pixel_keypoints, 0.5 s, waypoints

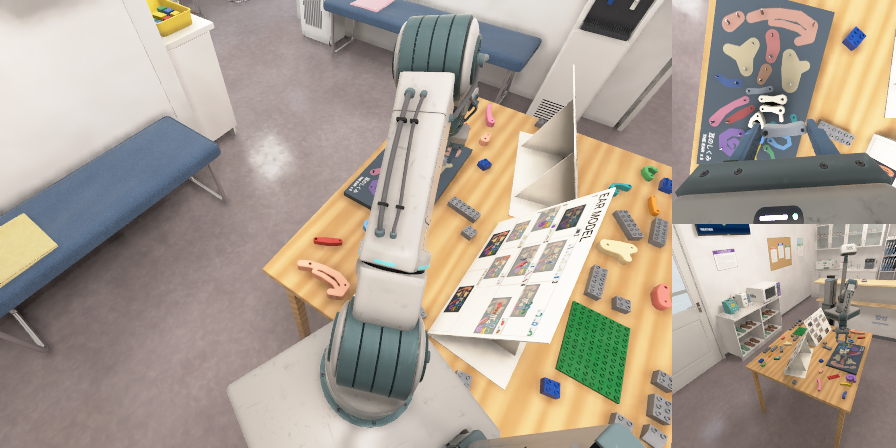R 288 -195 940, 7 41 91, 95 25 -18, 64. Base. Head -32 54. Camera 793, 0 -58 -81

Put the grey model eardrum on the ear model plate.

R587355608569390595592398598 B500500500 E501500
